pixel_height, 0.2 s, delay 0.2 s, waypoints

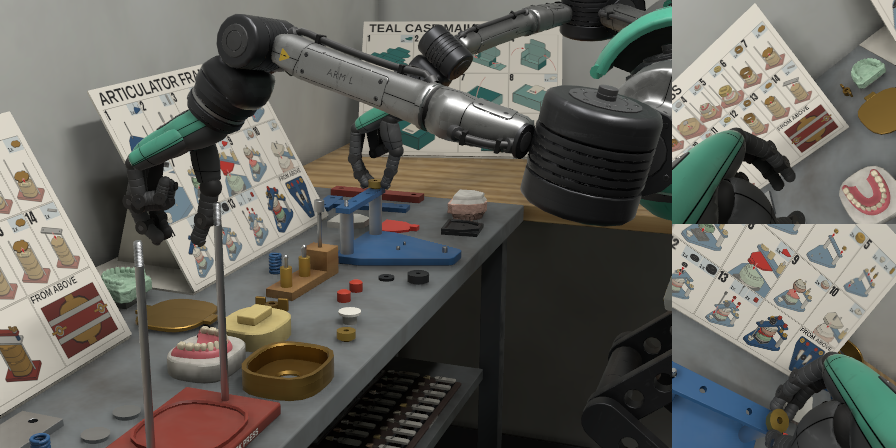R 56 379 1618, -1 100 0, -86 0 52, 15, tips 15 31 124, 24 62 125, 6 61 126, -10 42 56, -22 41 51. L -164 304 1080, 0 100 0, 92 0 -38, 28, tips 15 -26 124, 23 -69 125, 6 -68 125, -10 -40 66, -21 -39 59. Base. Camera 479, 0 27 96, 100 1 0

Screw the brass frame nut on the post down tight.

R375179098501598500485t502509497i499495498m500495498r500501500l501499501 L178230174500500500501t499500500i500500500m500499500r500500499l501500499 B500500500
